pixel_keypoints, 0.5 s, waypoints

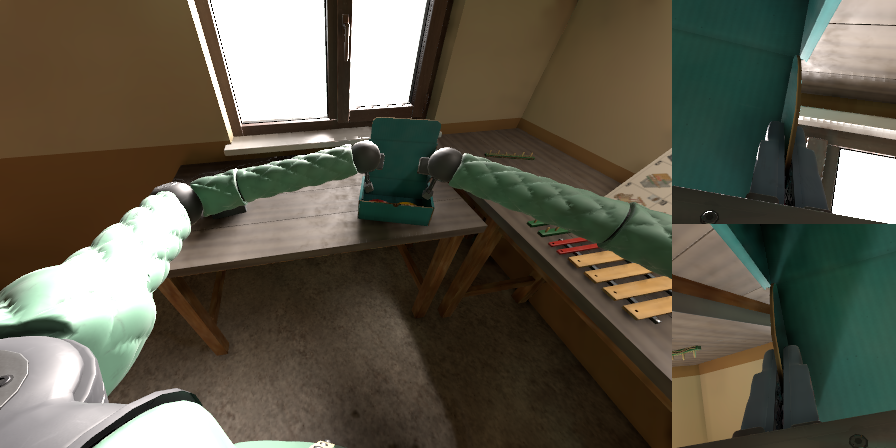R 330 -186 847, 21 -16 96, -97 -17 19, 2. L 109 -218 884, 15 -17 97, -98 -12 13, 3. Base. Head 17 42. Camera 608, 0 -74 -68

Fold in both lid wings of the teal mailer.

R594451519594433500590432497 L527439514527422496531422498 B500500500 E500500
